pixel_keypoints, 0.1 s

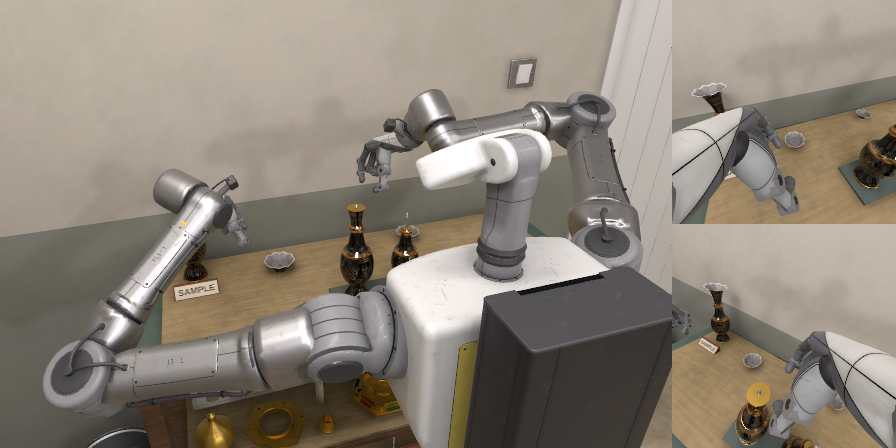R 74 -89 1166, -28 90 33, -44 -43 79, 28, tips 15 20 123, 16 81 125, 7 47 79, -11 44 71. L -198 24 1126, 51 68 53, 27 46 -85, 30, tips 14 -19 122, 16 -83 124, 7 -47 80, -11 -44 71. Base. Camera 1593, -3 -88 -48

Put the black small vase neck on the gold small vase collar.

R562359521551436523542427518t500502501i501497499m500500498r500500498 L377457501412523498409506503t499500500i500500500m500500500r500500499 B500500500
